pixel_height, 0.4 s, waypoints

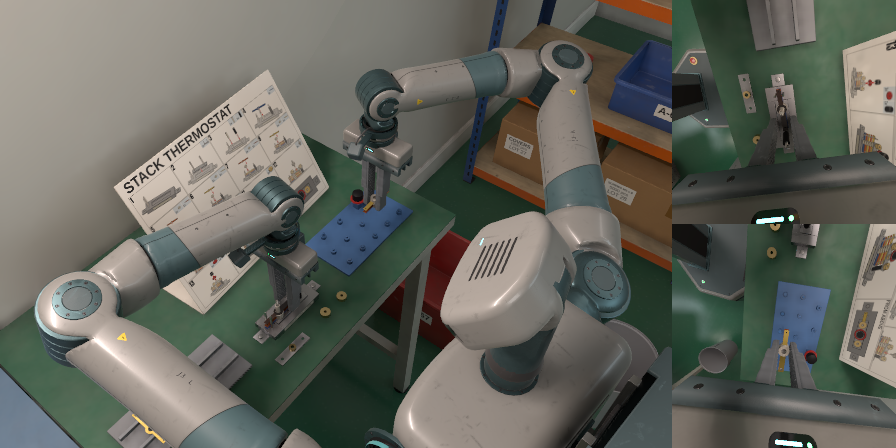R 70 922 896, 0 100 0, -78 0 63, 18. L -102 986 699, 0 100 0, -78 0 63, 24. Base. Camera 1026, -1 74 67, 100 1 0

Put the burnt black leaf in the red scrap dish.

R374199104500500500491 L286299037 B500500500
